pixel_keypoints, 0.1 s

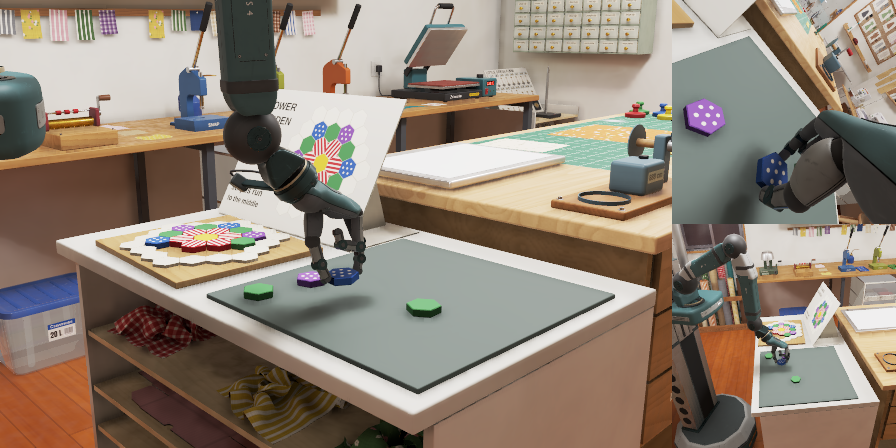R 9 64 1079, 15 98 13, 84 -19 51, 25, tips 15 19 125, 15 72 126, 6 44 65. Base. Camera 399, -1 -97 -25

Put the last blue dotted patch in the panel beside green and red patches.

R469432542475553547491546542t501508499i501492499m500500500 B500500500
